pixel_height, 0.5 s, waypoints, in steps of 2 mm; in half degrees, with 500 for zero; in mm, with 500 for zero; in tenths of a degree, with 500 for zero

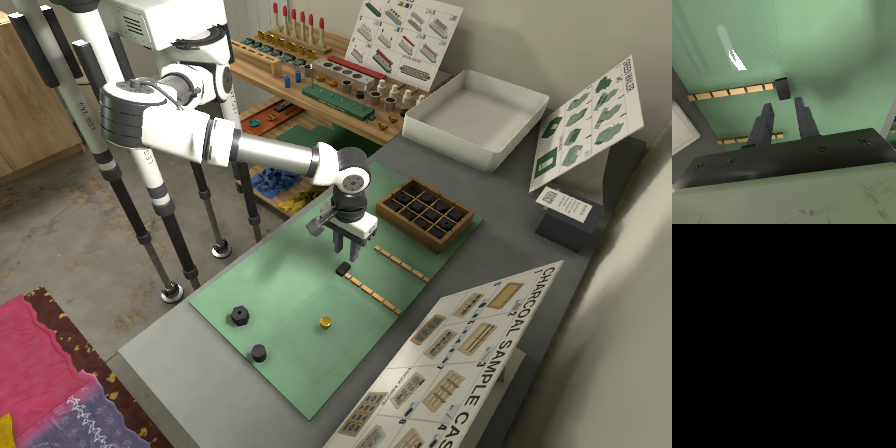R 34 655 542, 0 100 0, -80 0 60, 30. Base. Camera 1526, 1 72 69, 100 -2 0

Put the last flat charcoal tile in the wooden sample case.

R344262414500500500500 B500500500
